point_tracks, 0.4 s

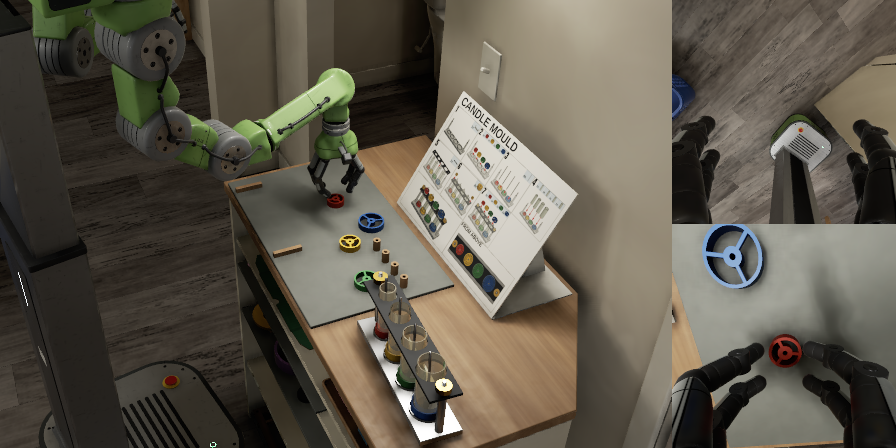R 0 -87 1980, 0 79 61, -95 20 -25, 36, tips 18 -26 146, 18 26 147, -18 26 146, -18 -26 146. L -460 -497 2192, -1 79 61, 95 20 -25, 126, tips 18 74 147, 18 -74 147, -18 -74 147, -18 74 147. Base. Camera 1200, 0 -79 -61
0: (334.8, 139.9, 1.907)
1: (346.6, 182.4, 1.987)
2: (323.3, 186.9, 1.973)
3: (0.018, -0.026, 0.146)
4: (0.018, 0.026, 0.147)
5: (-0.018, 0.026, 0.146)
6: (-0.018, -0.026, 0.146)
10: (146.8, -19.7, 2.119)
11: (178.9, 30.4, 2.174)
12: (127.3, 21.9, 2.211)
13: (0.018, 0.074, 0.147)
14: (0.018, -0.074, 0.147)
15: (-0.018, -0.074, 0.147)
16: (-0.018, 0.074, 0.147)
base: (0.000, 0.000, 0.000)

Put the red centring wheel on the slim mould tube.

0: (335.0, 153.2, 1.924)
1: (346.1, 194.6, 2.005)
2: (323.0, 199.0, 1.991)
10: (147.0, -19.6, 2.119)
11: (179.0, 30.5, 2.174)
12: (127.4, 22.0, 2.211)
